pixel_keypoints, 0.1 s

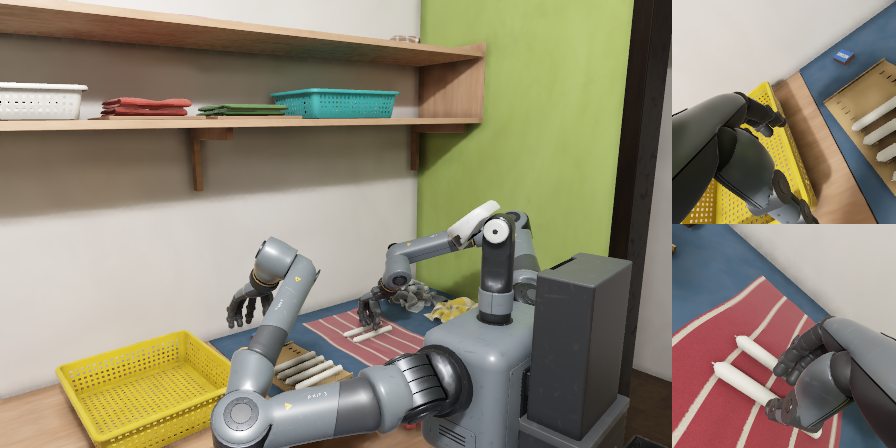R 109 315 1520, 1 98 20, -60 -15 78, 25, tips 16 26 124, 25 67 125, 6 68 125, -14 68 121. L -184 242 1131, 2 98 20, 69 14 -72, 96, tips 17 13 122, 29 -106 123, 6 -107 125, -18 -107 121. Base. Camera 663, -2 -98 -20

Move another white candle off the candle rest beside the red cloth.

R528586489534644486523636491t500500500i500500500m500500500r500500501 L419579500
